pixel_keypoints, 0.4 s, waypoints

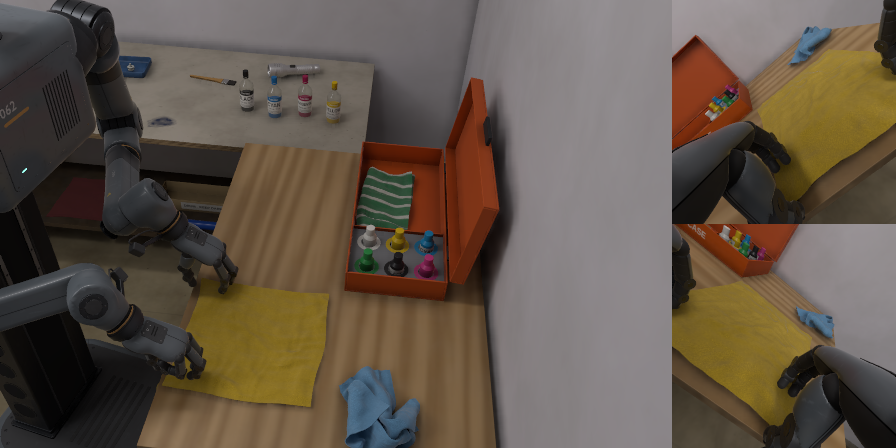R -292 258 1178, -3 73 68, 99 10 -6, 47, tips 17 15 123, 26 78 124, 6 78 125, -13 40 67. L -265 121 1341, -4 73 68, -99 -11 5, 47, tips 17 -15 123, 26 -78 125, 6 -78 124, -13 -40 67. Base. Camera 1027, 4 -74 -67

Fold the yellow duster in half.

R333656509323713508361719508t500500500i500500500m500500500r500500500 L366532505358590504387596505t500500500i500500500m500499501r500500500 B500500500
